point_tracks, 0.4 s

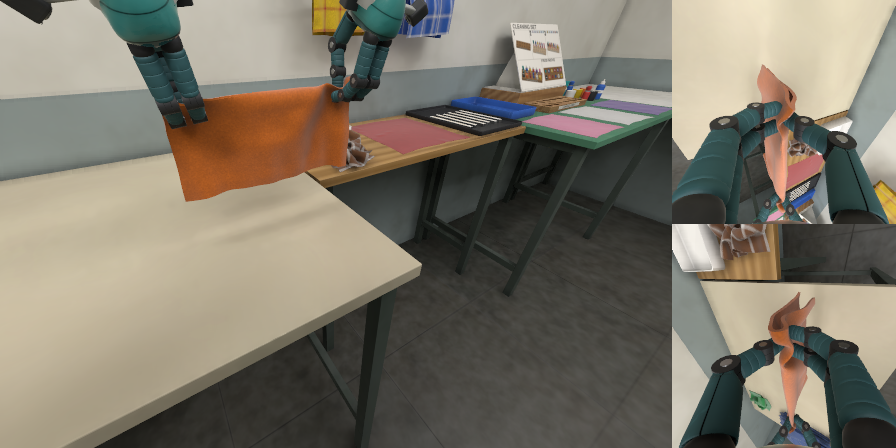R 7 -208 416, -36 53 77, 46 82 -35, 1, tips 0 -7 143, 12 10 146, -12 11 146. L -179 -137 319, -13 46 88, -47 -81 36, 0, tips 0 7 143, 12 -10 145, -12 -10 145. Base. Head -31 34. Camera 1060, 0 -83 -56
0: (377.2, -5.5, 0.324)
1: (336.4, 82.4, 0.420)
2: (342.8, 91.2, 0.412)
3: (0.000, -0.007, 0.143)
4: (0.012, 0.010, 0.146)
5: (-0.012, 0.011, 0.146)
10: (127.4, -21.7, 0.214)
11: (180.0, 100.9, 0.323)
12: (184.6, 112.0, 0.316)
13: (0.000, 0.007, 0.143)
14: (0.012, -0.010, 0.145)
15: (-0.012, -0.010, 0.145)
base: (0.000, 0.000, 0.000)
head: (-0.548, 0.600)

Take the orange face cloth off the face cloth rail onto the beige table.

0: (394.2, 35.3, 0.350)
1: (350.8, 106.3, 0.448)
2: (356.5, 115.2, 0.442)
3: (0.000, 0.004, 0.138)
4: (0.012, 0.001, 0.142)
5: (-0.012, 0.000, 0.142)
10: (178.9, 40.0, 0.241)
11: (210.3, 129.7, 0.351)
12: (215.3, 141.2, 0.345)
13: (0.000, -0.003, 0.138)
14: (0.012, -0.001, 0.141)
15: (-0.012, 0.000, 0.141)
